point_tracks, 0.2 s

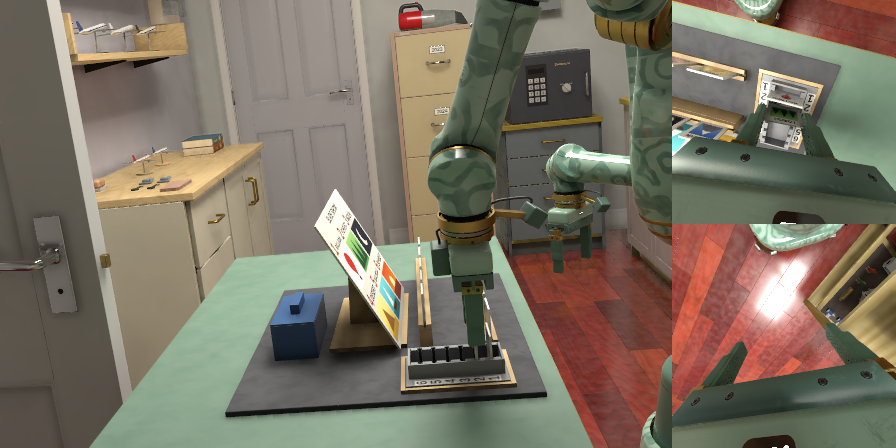R 514 78 1664, 11 97 22, -70 24 -67, 110. L 174 127 965, 13 93 34, -8 35 -93, 49. Base. Camera 1271, -11 -97 -22
0: (569.1, 205.0, 1.638)
1: (586.0, 251.0, 1.708)
2: (556.4, 267.0, 1.621)
10: (466.3, 235.3, 0.924)
11: (475.5, 336.8, 0.933)
12: (470.5, 310.9, 0.997)
base: (0.000, 0.000, 0.000)

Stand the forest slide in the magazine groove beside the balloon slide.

0: (569.1, 205.1, 1.638)
1: (585.9, 251.1, 1.708)
2: (556.4, 267.1, 1.621)
10: (465.8, 235.2, 0.935)
11: (475.0, 336.5, 0.937)
12: (470.5, 314.9, 0.999)
